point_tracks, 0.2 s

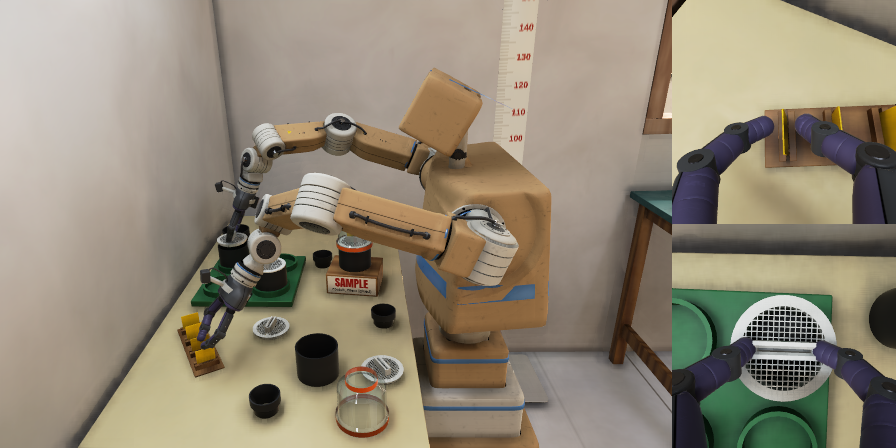R -302 27 1428, -36 85 38, 8 -38 92, 41, tips 0 -29 146, 0 29 146. L -278 244 1036, -54 84 2, -45 -31 84, 15, tips 0 17 146, 0 -15 146. Base. Camera 1431, -4 -93 -37
0: (243.3, 196.4, 1.382)
1: (228.4, 236.6, 1.400)
2: (234.1, 228.2, 1.456)
3: (0.000, -0.029, 0.146)
4: (0.000, 0.029, 0.146)
10: (233.9, 290.6, 1.033)
11: (201.7, 334.0, 1.051)
12: (205.4, 342.5, 1.021)
13: (0.000, 0.017, 0.146)
14: (0.000, -0.015, 0.146)
base: (0.000, 0.000, 0.000)

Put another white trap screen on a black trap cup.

0: (243.4, 197.3, 1.382)
1: (229.0, 236.3, 1.407)
2: (233.4, 230.0, 1.449)
3: (0.000, -0.016, 0.142)
4: (0.000, 0.009, 0.141)
10: (234.0, 290.6, 1.033)
11: (201.7, 334.0, 1.051)
12: (205.5, 342.5, 1.021)
13: (0.000, 0.016, 0.146)
14: (0.000, -0.016, 0.146)
